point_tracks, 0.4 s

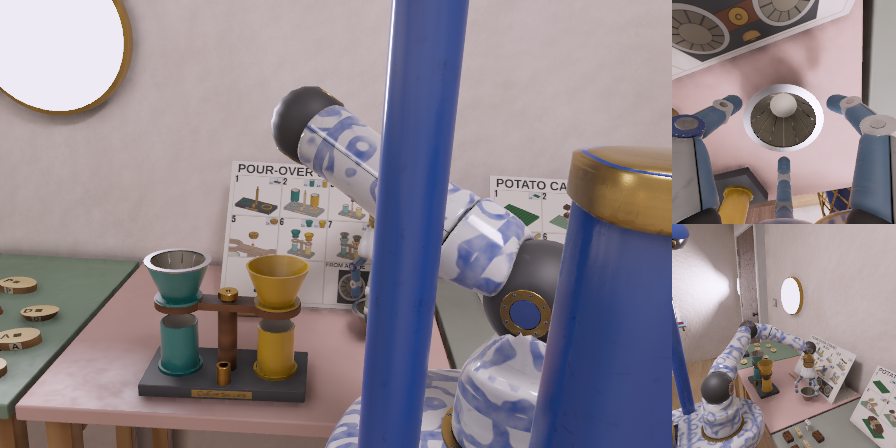R 80 146 1120, -5 95 30, 66 26 -71, 106, tips 0 -60 147, 53 31 147, -53 31 147. Base. Camera 537, 5 -95 -30
0: (382.8, 240.4, 1.084)
1: (354.7, 290.2, 1.164)
2: (402.9, 313.7, 1.075)
3: (0.000, -0.060, 0.147)
4: (0.053, 0.031, 0.147)
5: (-0.053, 0.031, 0.147)
base: (0.000, 0.000, 0.000)

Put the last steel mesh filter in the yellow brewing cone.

0: (382.4, 244.7, 1.087)
1: (359.2, 296.4, 1.157)
2: (396.8, 315.2, 1.088)
3: (0.000, -0.059, 0.147)
4: (0.045, 0.026, 0.147)
5: (-0.047, 0.026, 0.147)
